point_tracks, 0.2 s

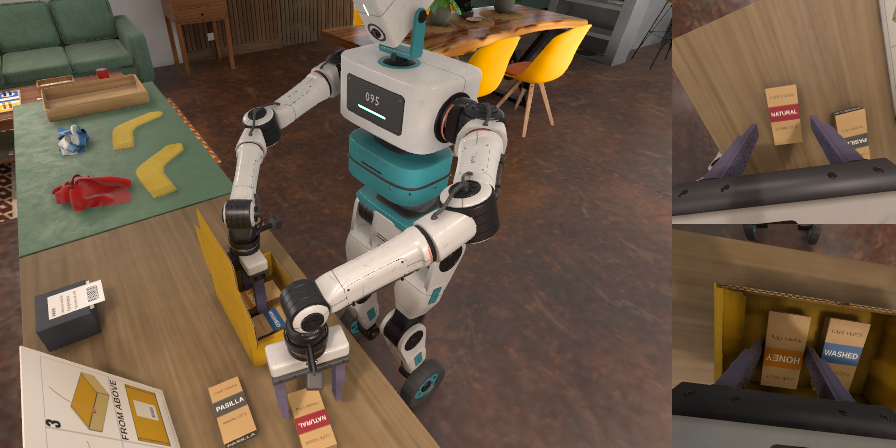R -202 183 1055, 0 79 62, 52 52 -67, 73. L -46 323 777, 0 79 61, -94 21 -27, 88. Base. Camera 818, 0 -79 -62
0: (247.7, 261.1, 0.981)
1: (246.8, 284.7, 1.086)
2: (261.6, 308.7, 1.024)
10: (307.2, 360.7, 0.703)
11: (281.0, 408.8, 0.762)
12: (337.5, 390.0, 0.791)
base: (0.000, 0.000, 0.000)

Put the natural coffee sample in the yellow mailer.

0: (246.7, 255.3, 0.970)
1: (245.9, 279.8, 1.075)
2: (260.8, 303.7, 1.013)
10: (306.8, 366.2, 0.712)
11: (280.9, 413.4, 0.771)
12: (336.8, 394.6, 0.800)
